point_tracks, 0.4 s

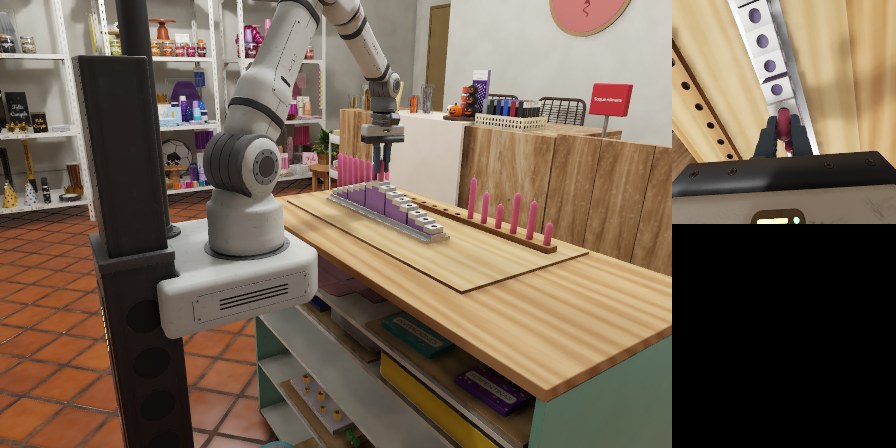R 127 -156 1310, -1 95 31, -95 9 -31, 15. Base. Camera 409, 1 -95 -31
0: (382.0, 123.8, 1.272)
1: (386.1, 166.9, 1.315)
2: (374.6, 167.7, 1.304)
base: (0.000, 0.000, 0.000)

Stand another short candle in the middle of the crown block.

0: (381.9, 127.5, 1.274)
1: (384.4, 170.4, 1.319)
2: (376.0, 171.4, 1.305)
